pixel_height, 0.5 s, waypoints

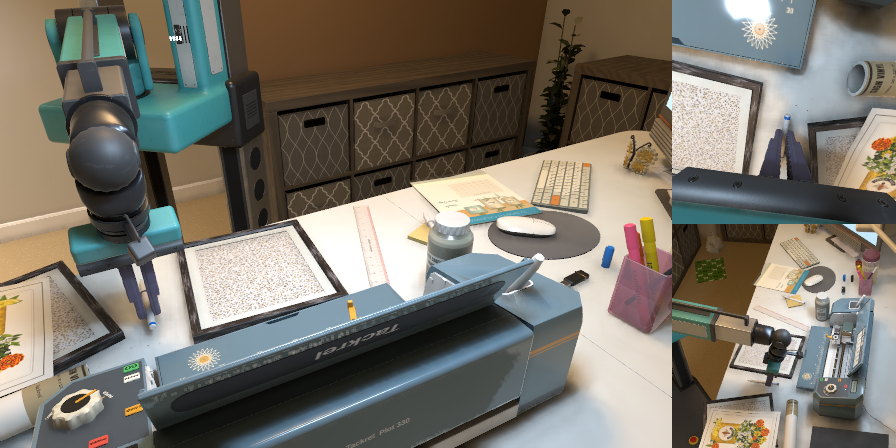R -300 443 559, -12 97 23, -89 -1 -46, 9. Camera 473, -2 49 87, 100 3 0

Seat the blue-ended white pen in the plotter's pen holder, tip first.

R180268111464501481491
